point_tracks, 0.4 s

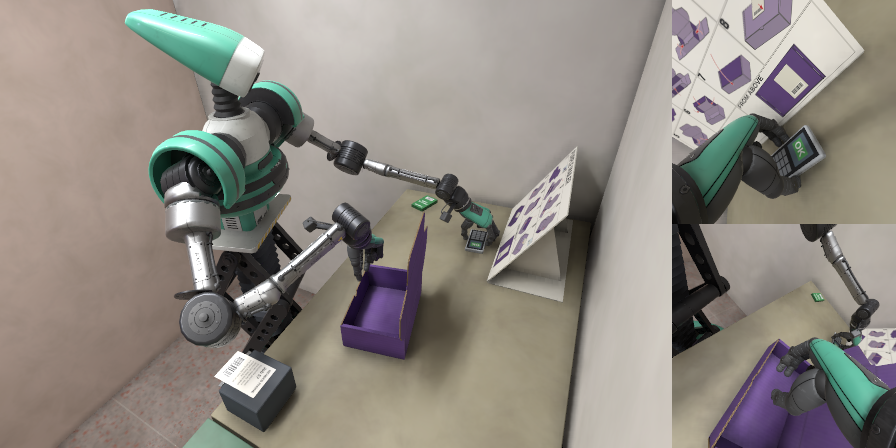R 63 118 974, 8 89 45, 30 -45 84, 26, tips 15 26 124, 23 67 125, 6 68 125, -10 40 66, -22 39 60. L 460 48 1256, 19 68 71, -90 -17 40, 54, tips 15 -11 124, 24 -79 126, 6 -81 126, -10 -40 66, -21 -39 60. Base. Camera 792, -10 -83 -55
0: (357.7, 227.9, 0.920)
1: (357.8, 275.2, 0.955)
2: (362.4, 265.0, 0.993)
3: (0.015, 0.026, 0.124)
4: (0.023, 0.067, 0.125)
5: (0.006, 0.068, 0.125)
6: (-0.010, 0.040, 0.066)
7: (-0.022, 0.039, 0.060)
10: (479.5, 211.9, 1.171)
11: (464.9, 235.7, 1.271)
12: (488.8, 239.8, 1.241)
13: (0.015, -0.011, 0.124)
14: (0.024, -0.079, 0.126)
15: (0.006, -0.081, 0.126)
16: (-0.010, -0.040, 0.066)
17: (-0.021, -0.039, 0.060)
base: (0.000, 0.000, 0.000)

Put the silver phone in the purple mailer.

0: (357.6, 227.9, 0.920)
1: (357.8, 275.2, 0.955)
2: (362.3, 265.0, 0.994)
3: (0.015, 0.027, 0.124)
4: (0.023, 0.068, 0.125)
5: (0.006, 0.069, 0.125)
7: (-0.021, 0.039, 0.060)
10: (479.8, 209.5, 1.166)
11: (467.8, 234.0, 1.263)
12: (486.3, 237.2, 1.240)
13: (0.016, -0.026, 0.123)
14: (0.023, -0.073, 0.125)
15: (0.006, -0.072, 0.124)
16: (-0.010, -0.040, 0.061)
17: (-0.020, -0.040, 0.055)
